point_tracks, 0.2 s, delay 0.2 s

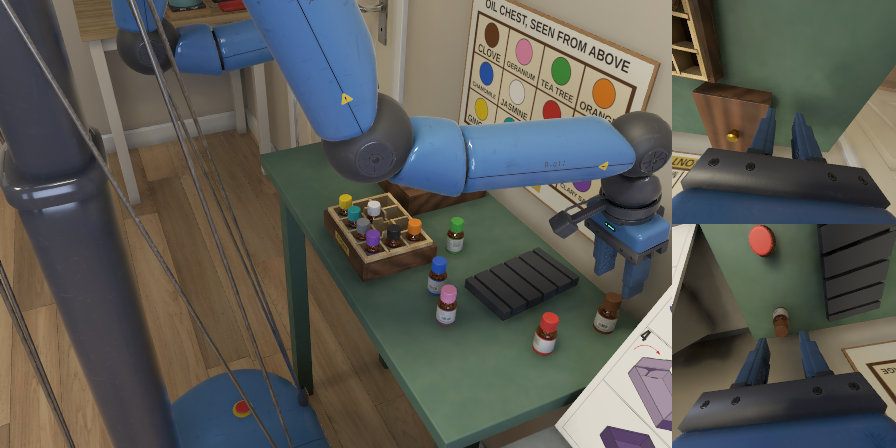R 394 73 833, 21 74 64, -38 -54 75, 42. L 51 -185 1174, 21 74 64, -39 -54 75, 25. Base. Camera 657, -1 -81 -59
0: (626.5, 210.4, 0.757)
1: (634.2, 289.2, 0.810)
2: (601.5, 262.0, 0.857)
10: (349.3, 73.8, 1.097)
11: (356.1, 123.9, 1.191)
12: (365.8, 133.7, 1.157)
base: (0.000, 0.000, 0.000)

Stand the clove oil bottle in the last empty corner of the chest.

0: (623.0, 225.4, 0.768)
1: (630.9, 302.2, 0.821)
2: (598.8, 274.7, 0.868)
10: (349.4, 73.9, 1.097)
11: (356.3, 124.0, 1.191)
12: (365.9, 133.7, 1.157)
